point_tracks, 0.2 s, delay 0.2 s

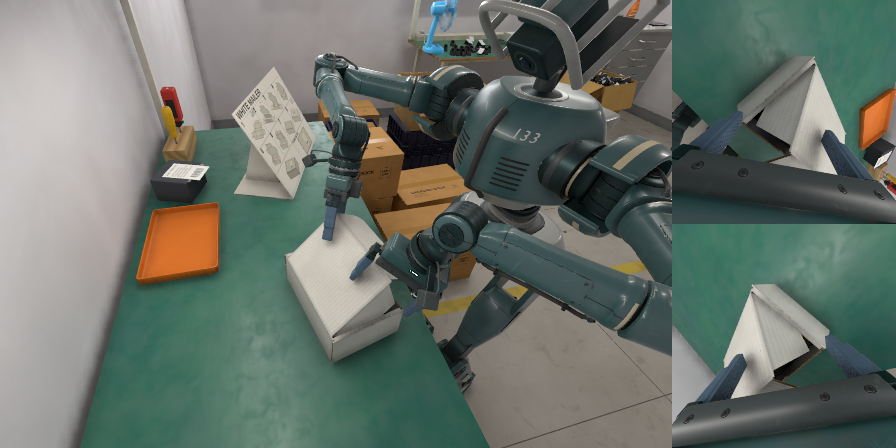R -5 6 740, -17 94 29, 19 -26 95, 110. L 86 125 610, -43 58 69, -83 -56 -4, 110. Base. Camera 632, 3 -75 -66
0: (341.9, 173.1, 0.706)
1: (326.4, 234.2, 0.679)
2: (338.0, 218.8, 0.802)
10: (421.1, 257.5, 0.527)
11: (352.8, 270.8, 0.608)
12: (410.5, 309.9, 0.612)
base: (0.000, 0.000, 0.000)

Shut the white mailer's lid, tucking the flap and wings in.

0: (329.9, 169.7, 0.685)
1: (325.4, 235.3, 0.681)
2: (347.9, 210.4, 0.787)
10: (408.5, 258.2, 0.506)
11: (352.5, 274.0, 0.608)
12: (419.7, 295.4, 0.608)
